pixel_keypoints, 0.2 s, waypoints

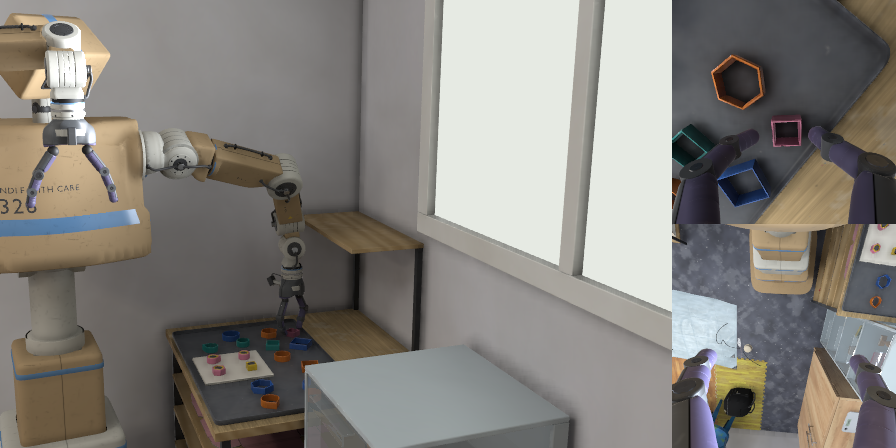R -491 -49 1449, -2 98 21, 90 -8 43, 126, tips 0 -74 146, 0 74 147. L -124 291 2184, -1 98 21, 57 -17 80, 48, tips 0 32 146, 0 -32 146. Base. Camera 781, 1 -98 -21

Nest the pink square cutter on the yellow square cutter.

R234363500196463500278456500 L455595501463651501448661501t500500500i500500500 B500500499
